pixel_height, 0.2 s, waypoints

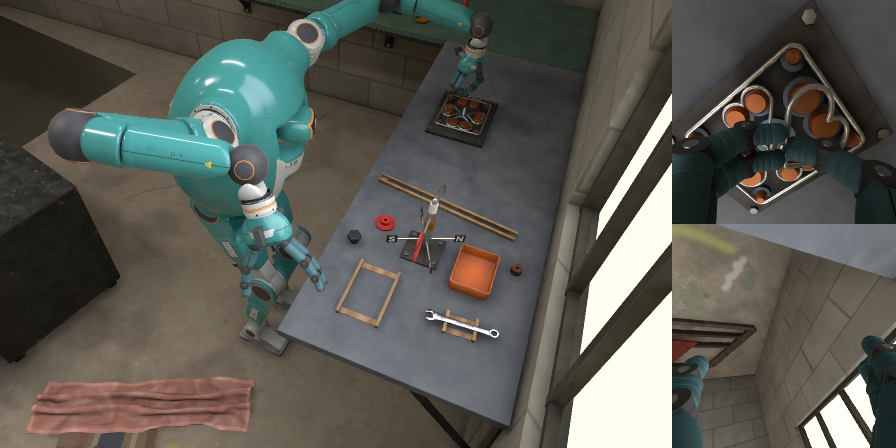R -81 802 547, 24 85 -47, 95 -30 -5, 126, tips 0 -75 146, 12 74 147, -12 74 147. L 448 996 1453, 0 100 -1, 91 0 42, 0, tips 0 10 130, 12 -6 131, -12 -6 131. Base. Camera 1075, 2 75 66, 100 -2 0

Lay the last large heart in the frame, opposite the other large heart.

R282285273m500500500 L463097061501503500501t500489491i500507496m500507496
